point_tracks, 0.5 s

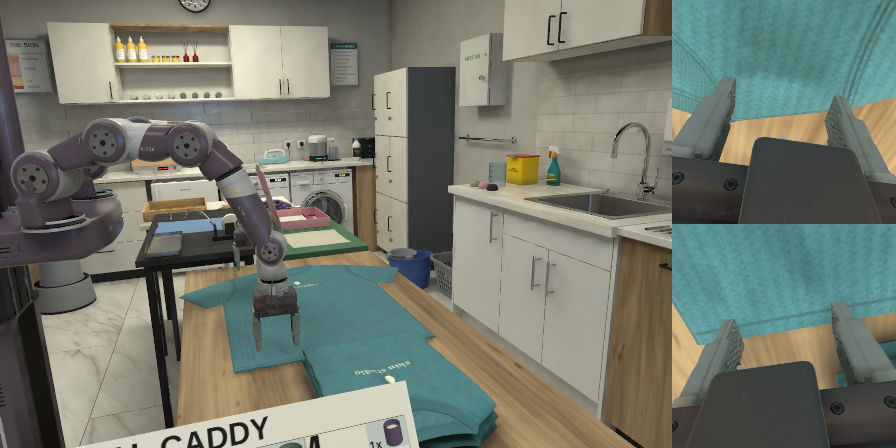R -135 270 1076, 3 97 22, 97 -8 25, 75. L -297 141 1633, 4 97 22, -95 10 -30, 76. Base. Camera 1346, -4 -97 -22
0: (273.3, 291.1, 1.049)
1: (255.4, 343.4, 1.064)
2: (296.6, 337.4, 1.088)
10: (247.0, 230.1, 1.607)
11: (235.7, 265.4, 1.619)
12: (263.5, 261.8, 1.648)
base: (0.000, 0.000, 0.000)

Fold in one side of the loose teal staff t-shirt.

0: (275.4, 293.2, 1.051)
1: (258.0, 345.7, 1.065)
2: (298.8, 338.8, 1.092)
10: (247.8, 230.8, 1.617)
11: (236.8, 265.8, 1.630)
12: (264.5, 262.3, 1.656)
